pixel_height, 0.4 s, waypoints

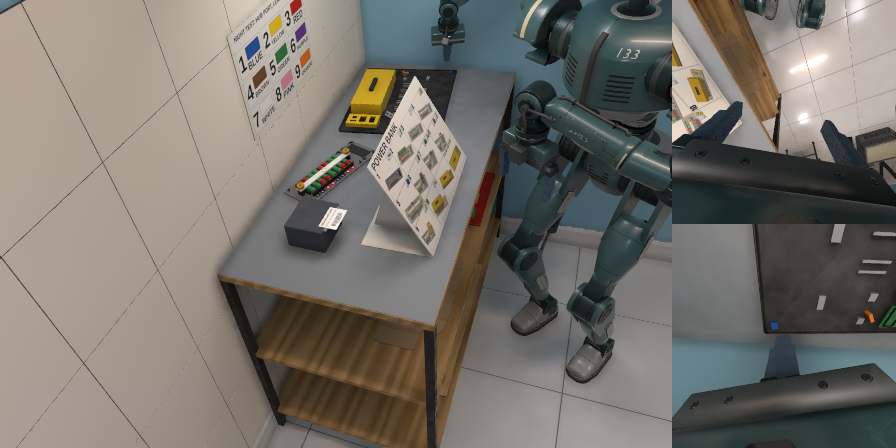R 275 966 1858, 0 97 23, -100 0 3, 0. L 316 822 963, 0 100 0, 55 0 -83, 110. Base. Camera 1044, -9 68 73, 99 13 0

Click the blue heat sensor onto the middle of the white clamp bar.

R450060053502511500500 L524181223 B500500500
